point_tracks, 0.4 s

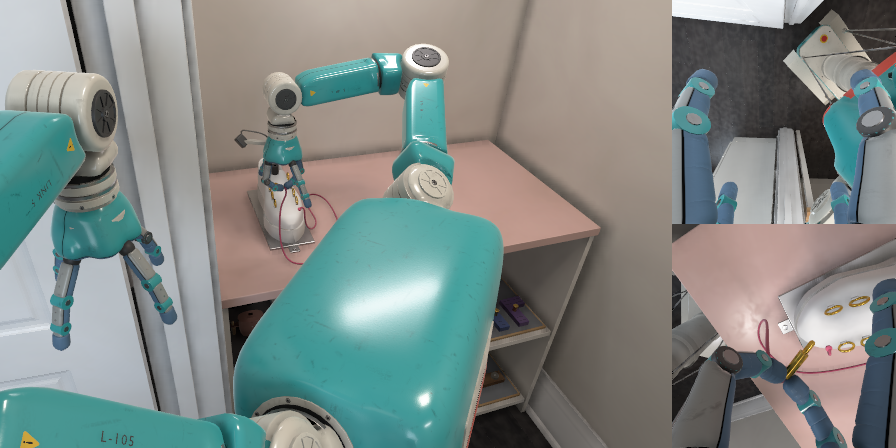R -114 -75 1157, -4 84 54, 78 -31 54, 2, tips 0 -7 111, 86 0 116, 0 9 112, -90 0 114. L -245 77 587, -4 82 57, 39 -51 77, 126, tips 0 73 123, 73 0 123, 0 -73 123, -73 0 123. Base. Camera 761, 5 -82 -57
0: (281.5, 137.0, 1.093)
1: (278.1, 189.7, 1.151)
2: (286.6, 186.9, 1.163)
3: (0.000, -0.007, 0.111)
4: (0.086, 0.000, 0.116)
5: (0.000, 0.009, 0.112)
6: (-0.090, 0.000, 0.114)
10: (87.9, 200.9, 0.519)
11: (155.6, 256.2, 0.643)
12: (60.3, 338.2, 0.531)
13: (0.000, 0.073, 0.123)
14: (0.073, 0.000, 0.123)
15: (0.000, -0.073, 0.123)
16: (-0.073, 0.000, 0.123)
base: (0.000, 0.000, 0.000)

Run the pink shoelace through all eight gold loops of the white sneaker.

0: (320.1, 139.8, 1.130)
1: (308.3, 188.3, 1.194)
2: (310.8, 183.9, 1.210)
3: (0.000, -0.004, 0.109)
4: (0.085, 0.000, 0.116)
5: (0.000, 0.004, 0.109)
6: (-0.086, 0.000, 0.116)
10: (88.5, 200.7, 0.519)
11: (155.9, 256.0, 0.643)
12: (60.7, 338.0, 0.531)
